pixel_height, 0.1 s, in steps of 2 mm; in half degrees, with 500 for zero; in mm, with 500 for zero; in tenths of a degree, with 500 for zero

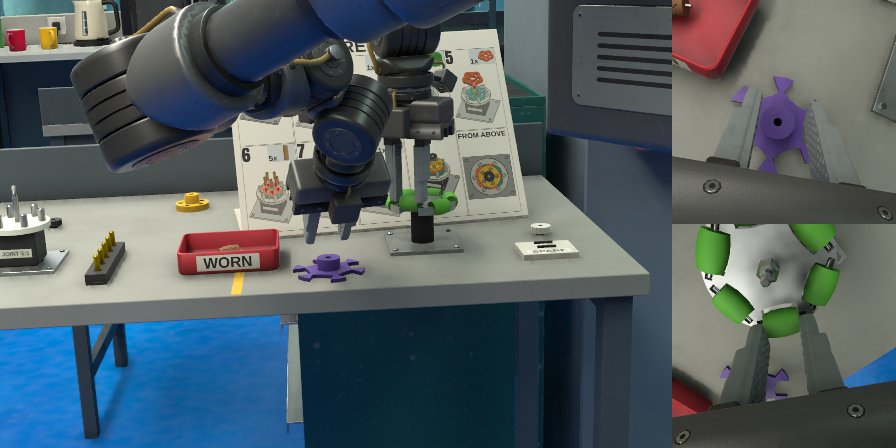R 80 303 1283, 0 100 0, 89 0 -46, 24. L -25 332 1218, -17 75 63, 96 0 26, 33. Base. Camera 1236, -1 26 97, 100 4 0

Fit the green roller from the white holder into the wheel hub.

R407194464500500500495 L326229452 B500500500
